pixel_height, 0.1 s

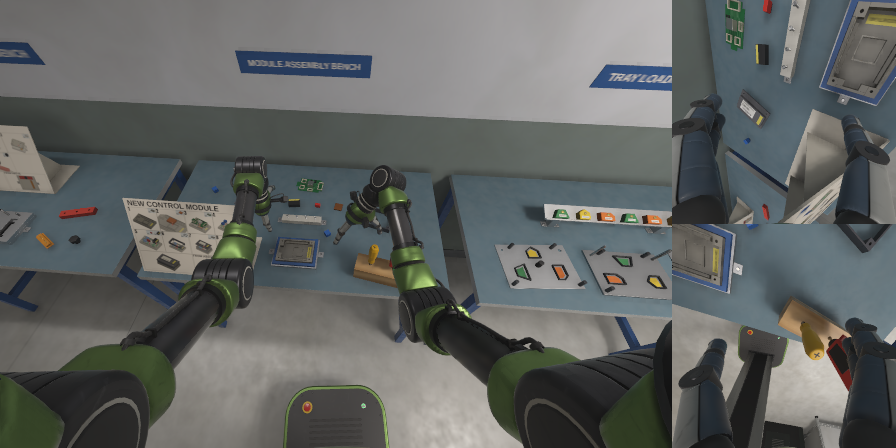R 72 759 491, 0 100 0, 94 0 33, 126, tips 0 -75 146, 12 74 147, -12 74 147. L -237 774 613, -1 88 48, 2 48 -88, 126, tips 0 75 145, 12 -74 147, -12 -74 147. Base. Camera 989, 0 82 57, 100 0 0

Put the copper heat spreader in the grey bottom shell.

R357234231t500500500i500500500m500500500 L269207217 B511507492
